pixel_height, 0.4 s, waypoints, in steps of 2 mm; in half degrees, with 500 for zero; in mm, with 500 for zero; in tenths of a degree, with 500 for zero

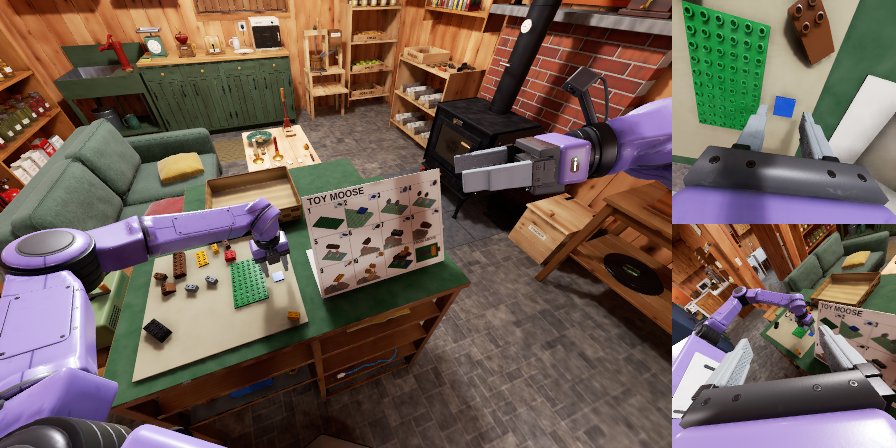R 197 208 325, -92 33 20, 30 30 91, 94. L -178 617 441, 0 100 0, 92 0 40, 46. Base. Camera 1521, 0 70 71, 100 0 0

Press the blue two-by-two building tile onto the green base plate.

R466170657 L275269448501501500500 B500500500
